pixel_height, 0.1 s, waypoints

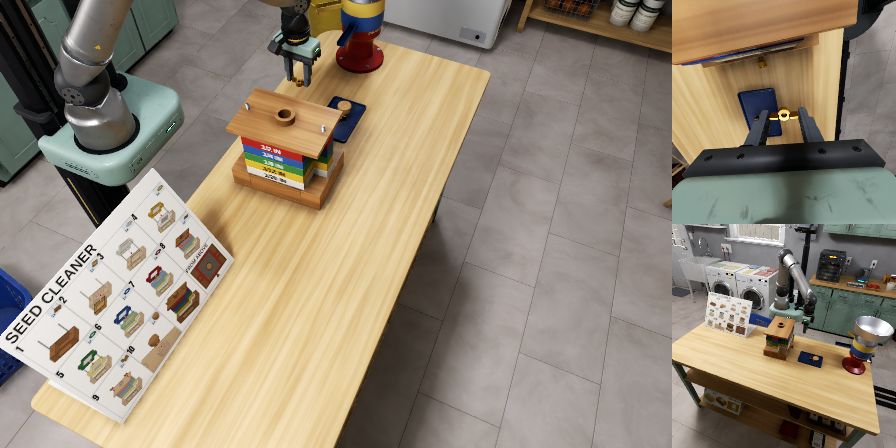R -86 863 1071, 0 100 -1, -89 0 45, 41. Base. Camera 1052, 1 82 57, 100 -1 0

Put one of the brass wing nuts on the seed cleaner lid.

R284070223500493501490 B500500500
